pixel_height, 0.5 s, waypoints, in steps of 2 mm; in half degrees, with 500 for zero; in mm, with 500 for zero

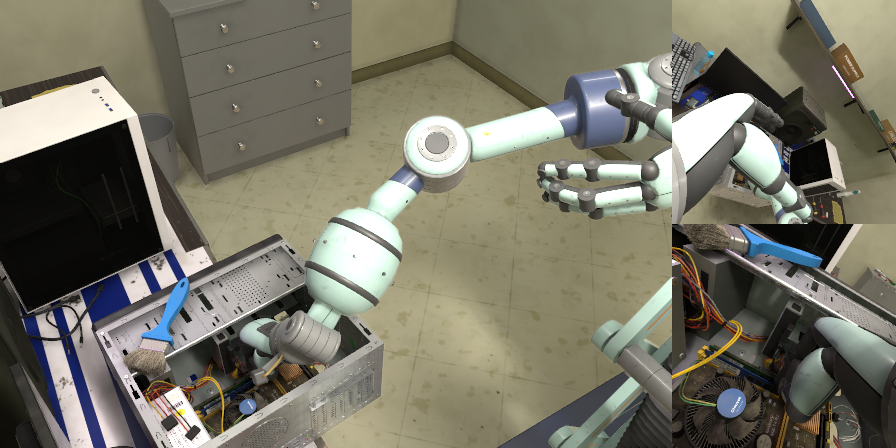R -148 895 598, -15 99 -4, -59 -6 80, 0, tips 21 44 80, 17 48 125, 6 44 74, -10 40 66. L 235 357 503, -67 18 72, 67 -27 69, 96, tips 15 12 123, 21 -106 124, 4 -106 125, -13 -107 122. Camera 1598, -1 68 73, 100 1 0

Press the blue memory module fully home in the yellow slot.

R255373349499500500500t500500500i500500500m500500500r500500501 L584135620
